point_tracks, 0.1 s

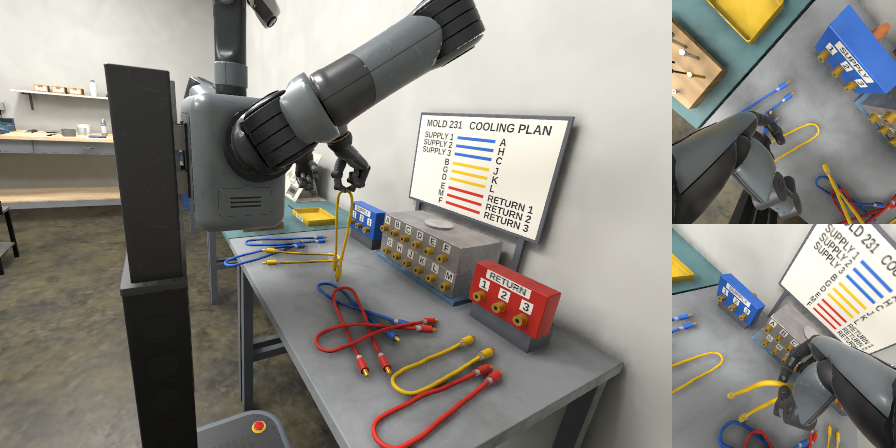R 31 -85 903, -15 96 25, 82 -2 57, 0, tips 18 34 108, 24 53 109, 6 45 63, -14 43 56. L -76 -129 1125, 29 74 -61, 24 -67 -70, 30, tips 17 -15 108, 27 -78 109, 6 -44 75, -13 -40 67. Base. Camera 1279, 8 -95 -30
0: (353.2, 148.0, 0.873)
1: (343.2, 192.0, 0.898)
2: (349.0, 192.3, 0.909)
3: (0.018, 0.034, 0.108)
4: (0.024, 0.053, 0.109)
5: (0.006, 0.045, 0.063)
6: (-0.014, 0.043, 0.056)
10: (304.9, 163.6, 1.199)
11: (314.4, 179.9, 1.108)
12: (311.6, 190.9, 1.142)
13: (0.017, -0.015, 0.108)
14: (0.027, -0.078, 0.109)
15: (0.006, -0.044, 0.075)
16: (-0.013, -0.040, 0.067)
base: (0.000, 0.000, 0.000)

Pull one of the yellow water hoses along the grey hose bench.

0: (351.4, 134.3, 0.858)
1: (341.0, 179.5, 0.882)
2: (347.0, 179.9, 0.893)
3: (0.020, 0.055, 0.097)
4: (0.022, 0.034, 0.095)
6: (-0.013, 0.043, 0.056)
10: (304.8, 163.5, 1.198)
11: (314.4, 179.8, 1.108)
12: (311.5, 190.8, 1.142)
13: (0.017, -0.014, 0.108)
14: (0.026, -0.078, 0.109)
16: (-0.013, -0.041, 0.066)
